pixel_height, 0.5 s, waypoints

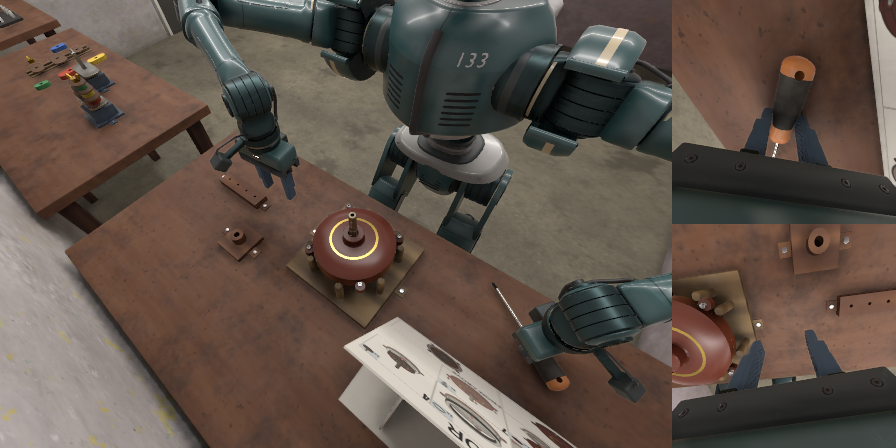R -159 478 432, 0 100 0, -83 0 56, 52. L 308 599 131, 11 99 5, -96 12 -26, 30. Base. Camera 623, -7 82 57, 100 8 0

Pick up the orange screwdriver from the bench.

R284183175492460508500 L540334081495517508470 B500500500
